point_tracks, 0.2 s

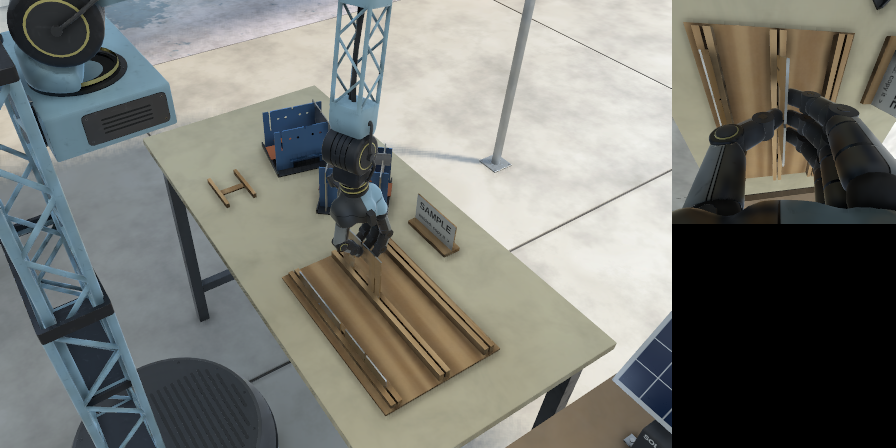R 58 50 1376, 11 69 71, 85 -44 29, 0, tips 0 -12 174, 30 8 178, 0 8 177, -30 9 177. Camera 1940, 0 -74 -67
0: (356.3, 207.1, 1.291)
1: (357.3, 247.3, 1.374)
2: (364.9, 243.3, 1.379)
3: (0.000, -0.012, 0.174)
4: (0.030, 0.008, 0.178)
5: (0.000, 0.008, 0.177)
6: (-0.030, 0.009, 0.177)

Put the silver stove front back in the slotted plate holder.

0: (356.6, 208.0, 1.291)
1: (357.5, 247.7, 1.374)
2: (365.1, 243.7, 1.380)
3: (0.000, 0.010, 0.163)
4: (0.030, -0.006, 0.172)
5: (0.000, -0.005, 0.171)
6: (-0.030, -0.003, 0.171)
